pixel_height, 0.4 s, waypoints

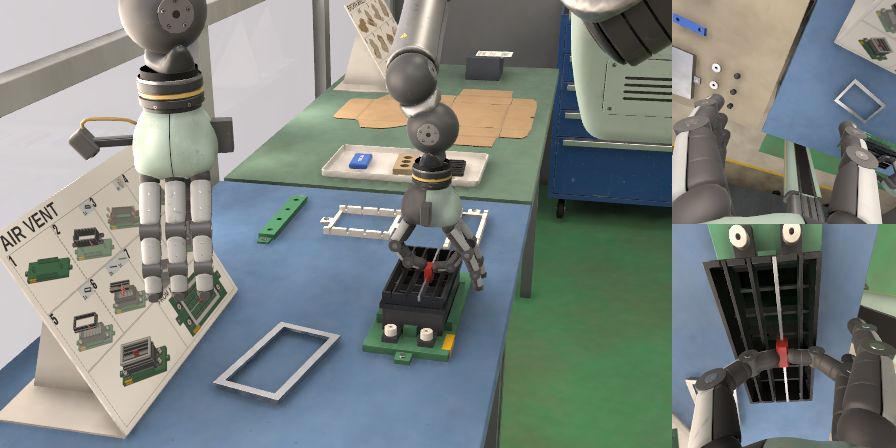R 135 604 1256, 0 100 0, 96 0 -27, 7, tips 0 -14 127, 23 78 145, 0 11 129, -23 78 145. L -154 354 794, 0 100 -1, -6 1 100, 126, tips 0 76 145, 23 -74 147, 0 -74 147, -23 -74 147. Base. Camera 679, -1 38 92, 100 2 0

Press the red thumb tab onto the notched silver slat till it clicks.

R429269078500500499493t500518488i500500500m500470478r500500500 L185249325 B500500500
